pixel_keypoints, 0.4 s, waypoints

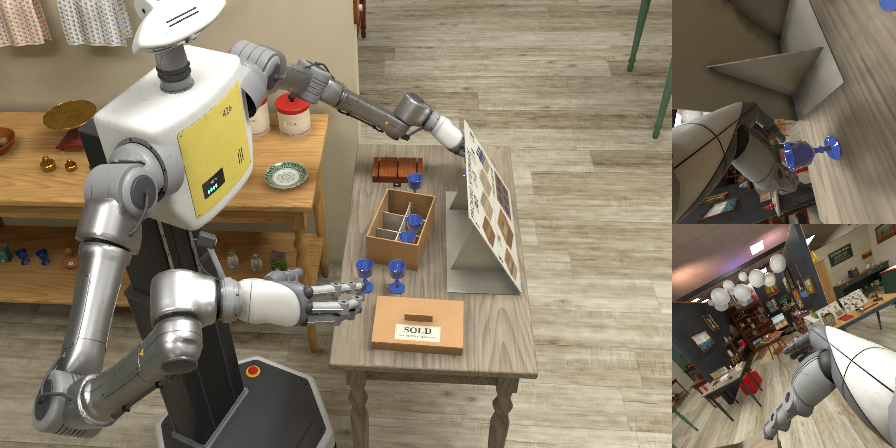R -16 89 1150, 61 -16 77, 78 26 -56, 104, tips 9 -10 133, 25 112 135, 7 113 135, -11 113 131. L 408 -222 2243, 72 23 65, -44 -57 69, 35, tips 13 -17 134, 17 -87 136, 7 -47 80, -11 -43 71. Base. Camera 2238, -6 -75 -66

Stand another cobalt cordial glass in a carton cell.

R437612500459567500520602500 L607378503628389501636400504t501497500i499508500m500500500r500500500 B500500500
